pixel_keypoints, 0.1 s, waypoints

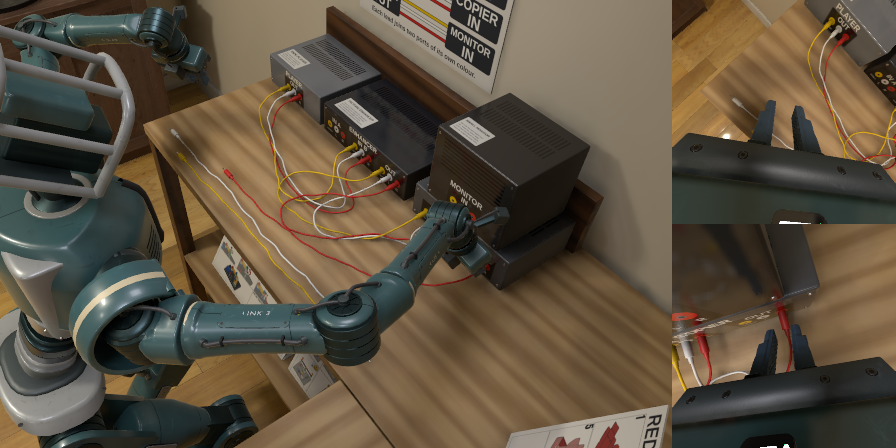R 276 80 1196, 40 41 82, 51 64 -58, 19. L -316 -334 1378, 17 24 95, 93 28 -24, 23. Base. Camera 993, 2 -68 -73

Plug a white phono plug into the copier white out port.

R553512485578556470578584463 L340241500 B500499500
